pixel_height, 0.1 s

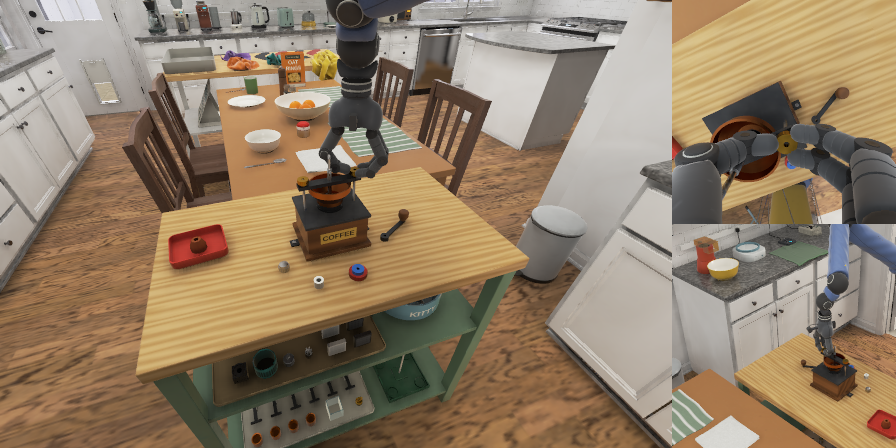R 40 353 639, 0 100 0, 99 0 -16, 11, tips 0 -18 157, 15 17 158, -15 15 158. Base. Head -3 38. Camera 525, 0 62 79, 100 0 0

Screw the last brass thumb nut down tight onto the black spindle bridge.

R353172174500543500489t500516491i500489495m500491496 B500500500 E501500
